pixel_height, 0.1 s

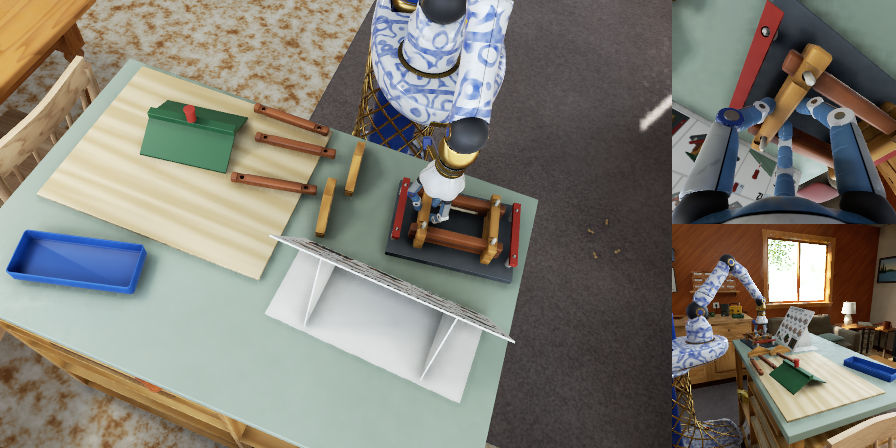R 271 947 605, -5 100 1, 97 5 -22, 26, tips 0 -19 150, 19 13 148, -17 12 148. Base. Camera 1022, 6 86 50, 100 -7 0

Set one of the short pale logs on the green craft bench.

R427206075500500500482t500517495i491490496m510489495 B500500500
